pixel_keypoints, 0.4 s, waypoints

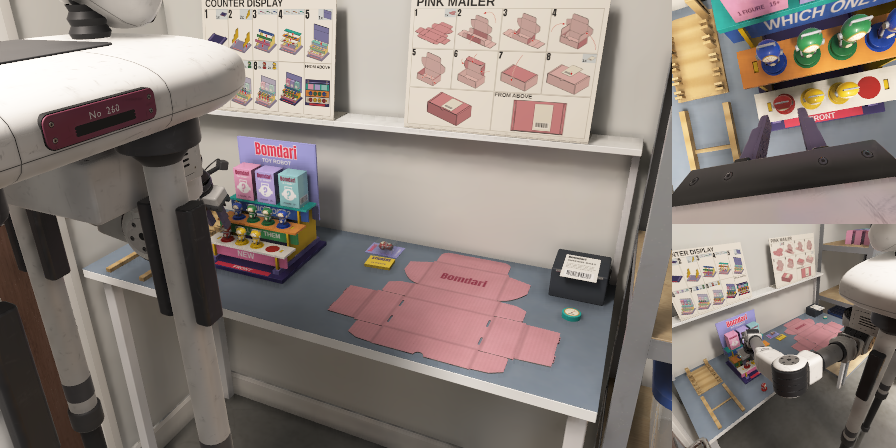R -306 -5 1506, 22 66 72, 90 16 -41, 38. Base. Camera 737, -4 -91 -41

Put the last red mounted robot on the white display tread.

R340516430340561432366561444 B500500500
